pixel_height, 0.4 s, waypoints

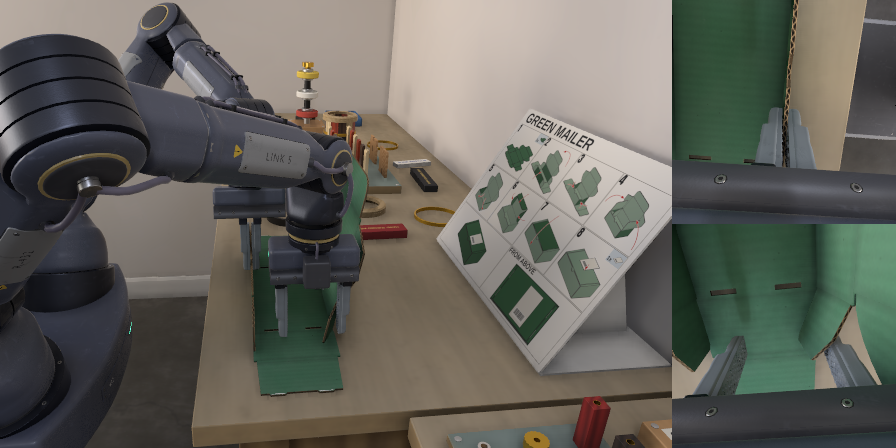R -16 406 625, 1 100 0, 99 -1 15, 66. L -120 402 794, 5 96 -26, -99 1 -16, 3. Base. Camera 445, 2 39 92, 100 -4 0

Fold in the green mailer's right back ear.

R295314032499500501488 L250266033500500501497 B500500500
